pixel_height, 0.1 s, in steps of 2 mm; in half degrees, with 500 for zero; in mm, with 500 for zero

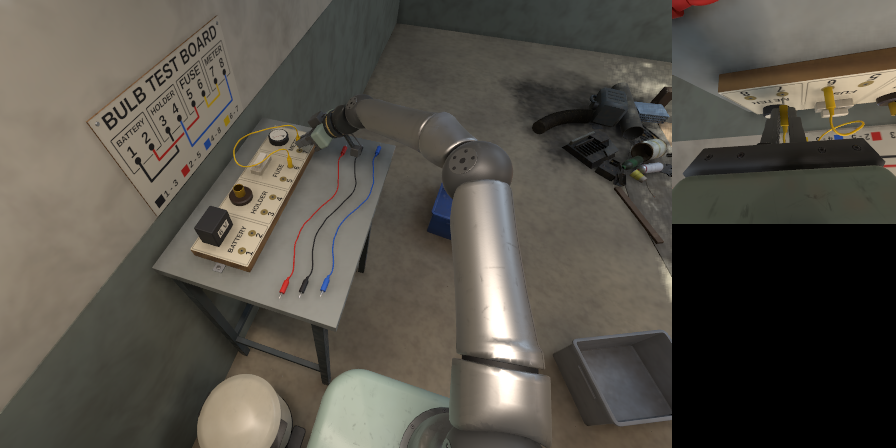R -96 615 728, -70 65 30, -39 -1 -92, 11. Camera 1504, 0 81 58, 100 0 0

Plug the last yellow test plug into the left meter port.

R301142442500500500489
